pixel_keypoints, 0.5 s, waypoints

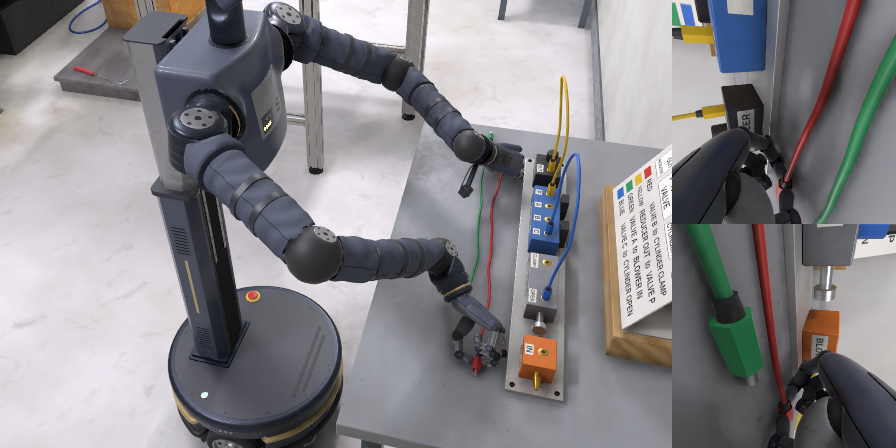R 266 272 1257, -19 98 -11, 97 16 -20, 5, tips 17 32 106, 18 61 108, 6 43 74, -10 41 66, -21 39 60. L 425 -140 1695, 13 -1 99, -96 -24 12, 3, tips 18 -32 106, 21 -58 108, 7 -44 72, -10 -40 63, -21 -39 57. Base. Camera 1057, -1 -74 -68

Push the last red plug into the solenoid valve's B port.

R649621501633712501643715502t503518490i504482490m500500495r500500495l501500495 L670413500661418500667420501t500492496i499509496m500500494r500500495l500500496 B500500499
